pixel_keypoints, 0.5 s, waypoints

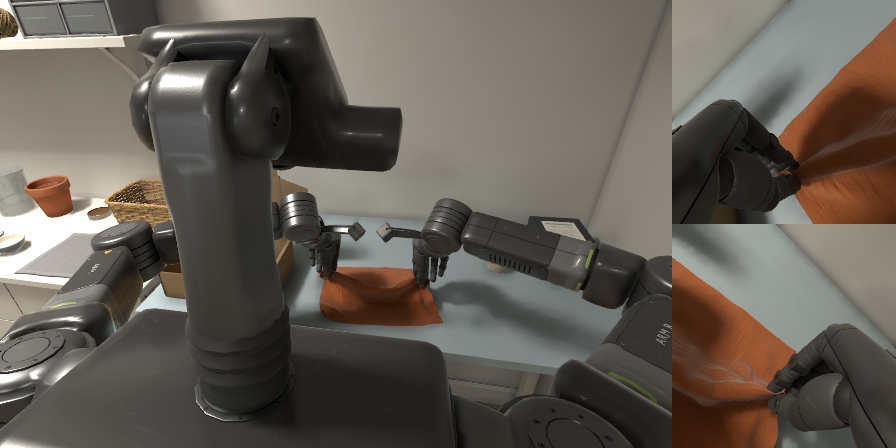R 185 118 809, 3 86 50, 6 -50 86, 0, tips 14 40 125, 22 52 126, 4 51 126, -12 47 121, -28 49 109. L -13 106 844, 3 86 50, -30 49 -82, 0, tips 14 -37 125, 20 -49 125, 4 -47 126, -12 -47 122, -27 -49 110. Base. Camera 567, -4 -86 -50

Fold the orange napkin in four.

R588504494584579495582571495t502516494i499491496m500496498r500500500l500500500 L491496496492569496495561496t502483494i499509496m501505498r500500500l500499500 B500500500
